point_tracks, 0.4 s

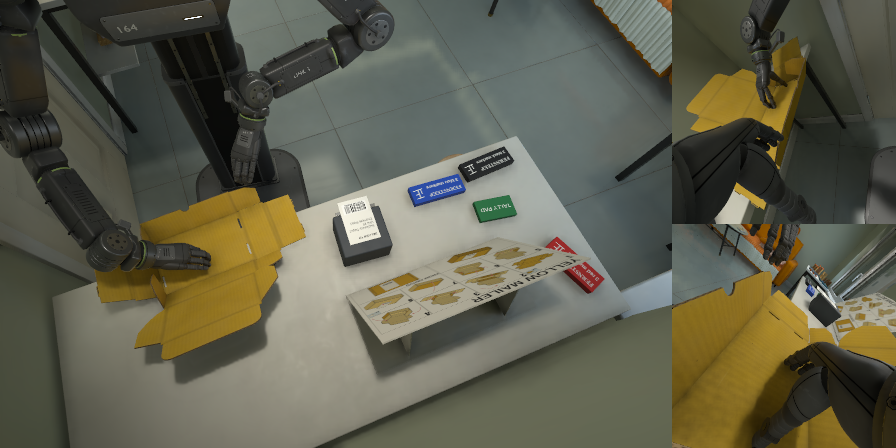R -370 91 1009, 3 39 92, 97 -22 6, 81, tips 12 -11 103, 18 89 104, 4 89 105, -11 90 102, -23 88 86. L -228 -155 1042, 0 39 92, 37 -86 36, 81, tips 13 11 103, 18 -89 104, 3 -90 105, -11 -91 102, -24 -88 86. Base. Camera 1740, 0 -39 -92
0: (166.2, 243.0, 0.899)
1: (165.9, 264.3, 1.006)
2: (206.2, 255.2, 1.012)
3: (0.012, -0.011, 0.103)
4: (0.018, 0.089, 0.104)
5: (0.004, 0.089, 0.105)
6: (-0.011, 0.090, 0.102)
7: (-0.023, 0.088, 0.086)
10: (235.6, 135.1, 0.932)
11: (254.7, 147.0, 1.060)
12: (237.0, 178.5, 1.024)
13: (0.013, 0.011, 0.103)
14: (0.018, -0.089, 0.104)
15: (0.003, -0.090, 0.105)
16: (-0.011, -0.091, 0.102)
17: (-0.024, -0.088, 0.086)
base: (0.000, 0.000, 0.000)

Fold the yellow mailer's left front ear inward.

0: (169.7, 244.1, 0.908)
1: (166.9, 264.7, 1.014)
2: (207.4, 256.1, 1.023)
3: (0.013, -0.009, 0.104)
5: (0.002, 0.090, 0.107)
6: (-0.011, 0.091, 0.102)
10: (238.8, 141.5, 0.971)
11: (256.8, 152.2, 1.100)
12: (240.0, 182.7, 1.064)
13: (0.012, 0.011, 0.104)
16: (-0.011, -0.090, 0.102)
